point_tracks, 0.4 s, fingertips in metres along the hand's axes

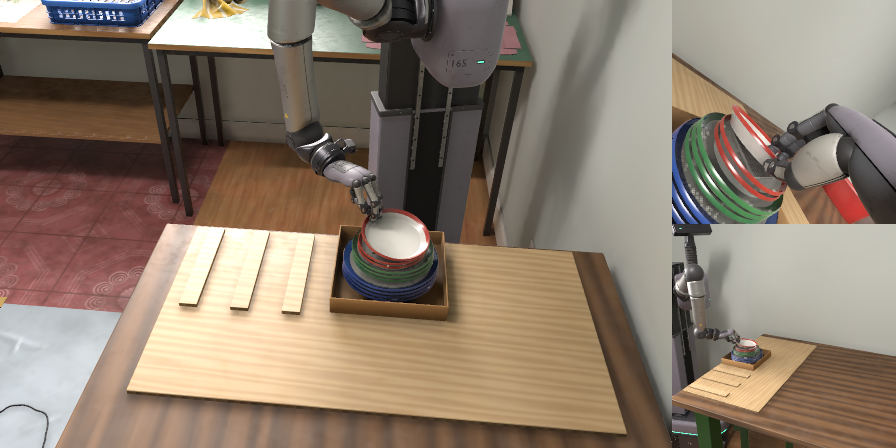R 67 -16 1102, 37 92 16, 52 -6 -85, 0, tips 12 30 104, 20 41 104, 5 41 105, -8 36 47. Base. Camera 796, 1 -78 -62
0: (348.1, 150.9, 1.083)
1: (369.8, 214.6, 1.110)
2: (376.3, 213.8, 1.093)
3 thumb: (0.012, 0.030, 0.104)
4 index: (0.020, 0.041, 0.104)
5 middle: (0.005, 0.041, 0.105)
6 ring: (-0.008, 0.036, 0.047)
base: (0.000, 0.000, 0.000)

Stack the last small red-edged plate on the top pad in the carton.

0: (358.7, 154.4, 1.062)
1: (368.3, 217.0, 1.115)
2: (375.5, 219.1, 1.100)
3 thumb: (0.012, 0.029, 0.104)
4 index: (0.020, 0.043, 0.104)
5 middle: (0.006, 0.043, 0.104)
